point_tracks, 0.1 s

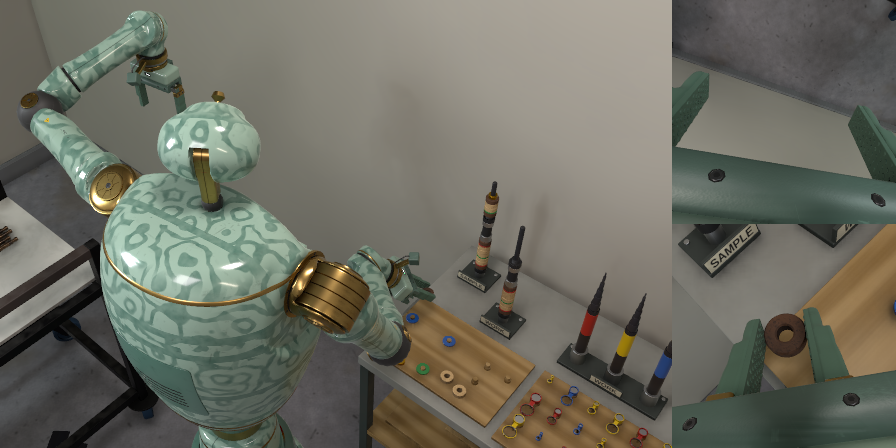R 228 168 1924, 75 34 56, 23 66 -71, 31. L -411 -275 1822, 1 72 69, -84 -37 40, 110. Base. Camera 1536, -1 -72 -69
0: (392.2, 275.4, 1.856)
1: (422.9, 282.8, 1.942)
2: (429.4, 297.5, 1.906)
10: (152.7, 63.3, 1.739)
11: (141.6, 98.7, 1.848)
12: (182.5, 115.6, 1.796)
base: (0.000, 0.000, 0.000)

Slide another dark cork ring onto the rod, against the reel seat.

0: (402.1, 263.3, 1.821)
1: (433.7, 272.8, 1.903)
2: (439.1, 284.8, 1.873)
10: (152.9, 63.3, 1.739)
11: (141.7, 98.7, 1.848)
12: (182.7, 115.6, 1.796)
